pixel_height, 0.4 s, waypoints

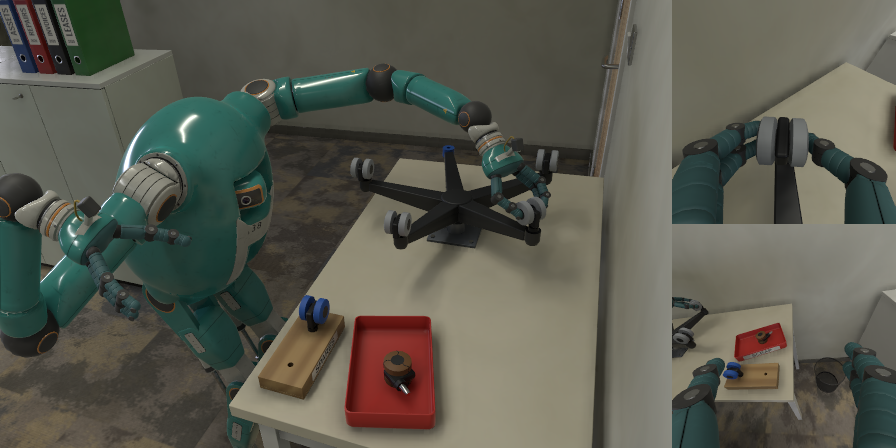R -314 485 681, 84 50 -21, -32 13 -94, 126, tips 0 -75 146, 12 74 147, -12 74 147. L 346 628 1012, 35 61 -72, -91 2 -42, 40, tips 0 27 144, 12 -30 146, -12 -30 146. Base. Camera 796, -5 53 85, 100 9 0

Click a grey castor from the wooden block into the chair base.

R156271311 L526217144500500500485t500457477i500538485m500538484 B500500500
